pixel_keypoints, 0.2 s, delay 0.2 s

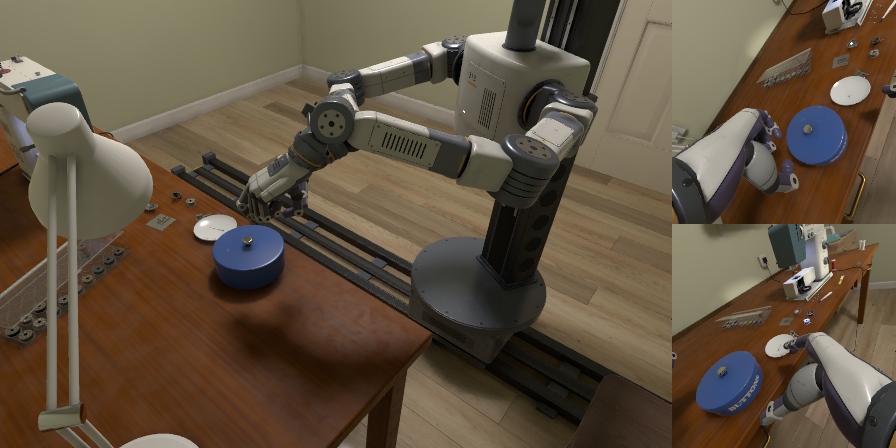R -122 -57 1021, -31 92 -26, -93 -23 29, 96, tips 15 -12 123, 24 106 124, 6 106 126, -10 40 66, -21 39 60. L -115 -6 855, -3 81 59, 97 -12 20, 22, tips 17 -22 107, 17 -72 107, 6 -44 74, -10 -41 66, -21 -40 59. Base. Camera 646, 0 -80 -61

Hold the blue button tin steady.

done
